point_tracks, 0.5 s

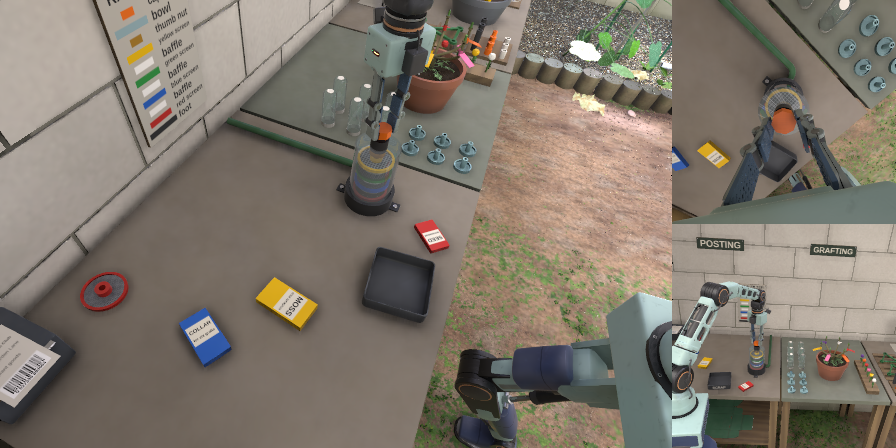R 91 -191 749, -7 63 77, 82 -40 40, 36. Base. Camera 666, 8 -62 -78
0: (394.3, 63.9, 0.656)
1: (370.9, 127.6, 0.737)
2: (393.8, 118.8, 0.760)
base: (0.000, 0.000, 0.000)

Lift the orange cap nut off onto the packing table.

0: (394.4, 63.3, 0.655)
1: (384.8, 130.5, 0.733)
2: (379.7, 115.3, 0.762)
